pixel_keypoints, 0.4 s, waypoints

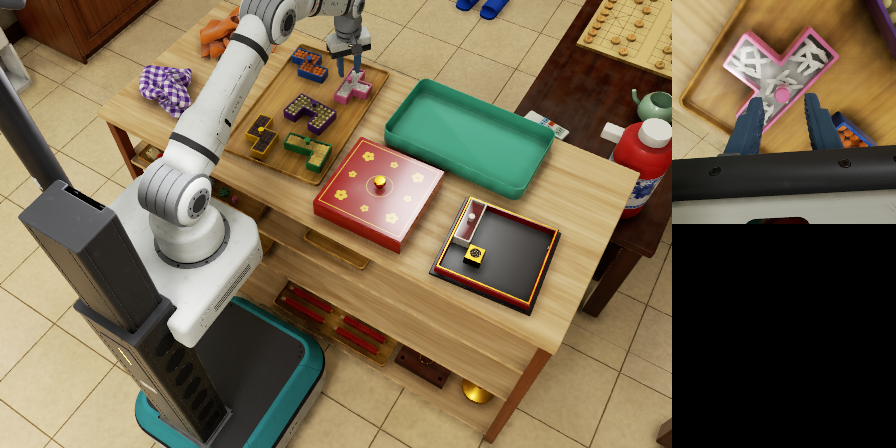R 36 -429 1775, 3 56 83, -94 29 -16, 36. Base. Camera 1314, -2 -56 -83

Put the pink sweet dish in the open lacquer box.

R512232514522279514504286514 B500500500
